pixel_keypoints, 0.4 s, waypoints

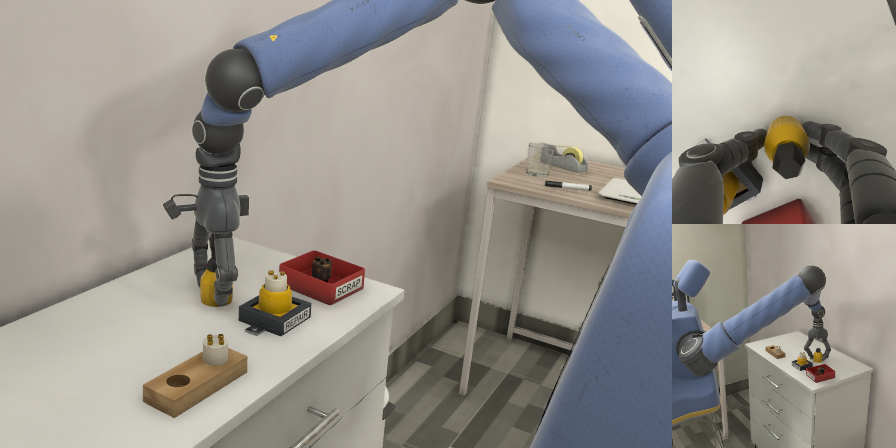R -197 101 1221, -7 93 35, -37 -35 86, 41, tips 0 -31 176, 15 33 178, -15 33 177. Base. Camera 553, 7 -94 -34

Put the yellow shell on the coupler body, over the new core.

R386454485388566491382549481t500527489i500477493m500477493 B500500500
